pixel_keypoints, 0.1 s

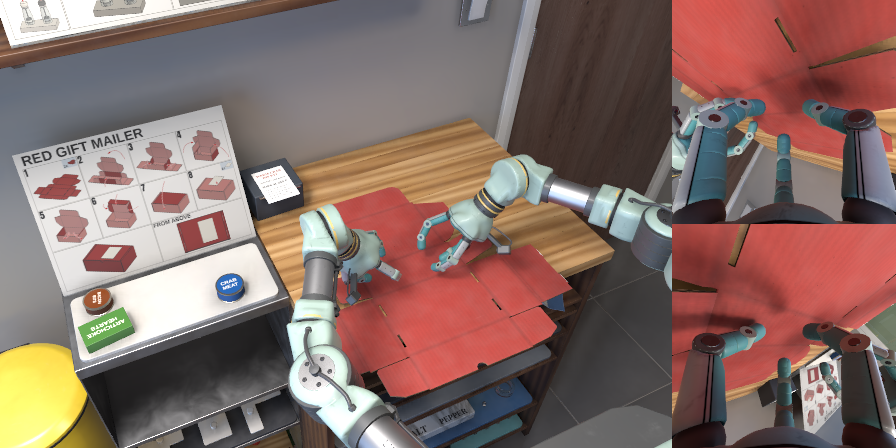R 210 66 1289, -57 66 48, -71 -11 -69, 49, tips 0 -33 147, 28 17 146, -28 17 147. L 89 89 1238, 47 33 82, -79 58 21, 49, tips 0 32 146, 28 -17 147, -28 -17 147. Base. Camera 981, -1 -72 -69

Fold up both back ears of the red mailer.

R633495503t500500500i500500500m500500500 L491547483504588485534557484t500500500i500500500m500500500
